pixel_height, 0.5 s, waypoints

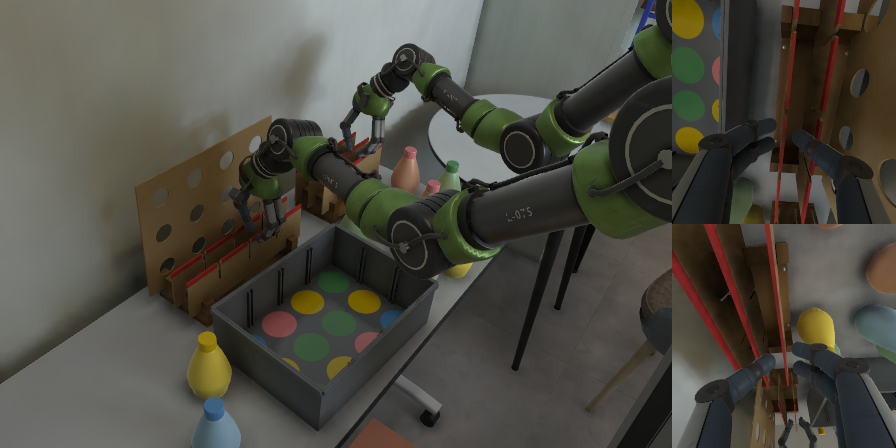R 107 736 1232, -22 93 -30, 81 0 -59, 17, tips 0 -18 145, 12 17 147, -12 17 147. L -95 759 939, -4 100 -7, -81 0 59, 17, tips 0 18 145, 12 -16 146, -12 -16 146. Base. Camera 898, 5 62 79, 100 -8 0

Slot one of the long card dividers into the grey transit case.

R356148161500500500501t500500500i500500500m500500500 L256236119500500500485t500492500i500508500m500508500 B500500500
